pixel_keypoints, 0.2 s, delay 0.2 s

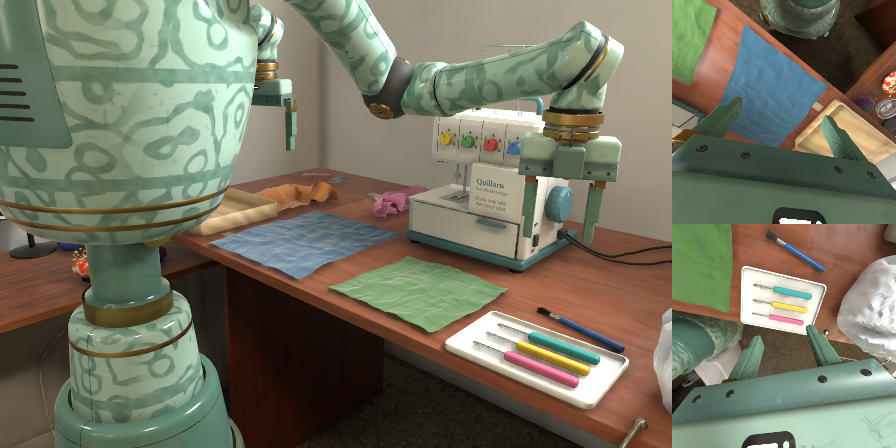R 286 8 711, -1 95 31, 94 11 -31, 60. L -144 -162 1088, -1 95 31, -92 -12 36, 110. Base. Camera 416, 0 -95 -31

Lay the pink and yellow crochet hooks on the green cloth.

R728401509684536496747539521 L424283499
